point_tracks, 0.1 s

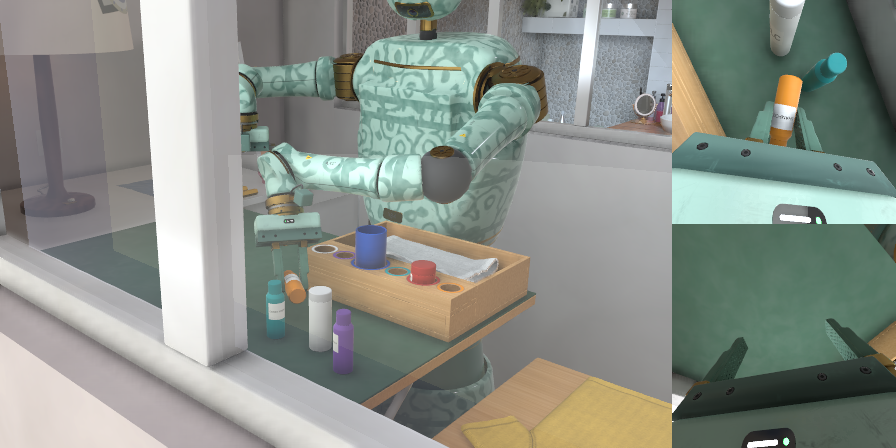R -201 -91 1524, 0 95 30, 100 -2 9, 110. L -75 104 1195, 10 97 -20, -97 6 -22, 29. Base. Camera 517, 1 -95 -30
0: (241.6, 127.0, 1.488)
1: (213.6, 182.0, 1.518)
2: (273.2, 181.0, 1.530)
10: (285.4, 215.7, 1.219)
11: (277.6, 284.5, 1.190)
12: (305.7, 282.3, 1.200)
base: (0.000, 0.000, 0.000)

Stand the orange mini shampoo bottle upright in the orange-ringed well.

0: (241.6, 127.0, 1.488)
1: (213.7, 182.0, 1.518)
2: (273.2, 181.0, 1.530)
10: (285.1, 202.8, 1.210)
11: (279.1, 272.0, 1.182)
12: (304.8, 269.8, 1.192)
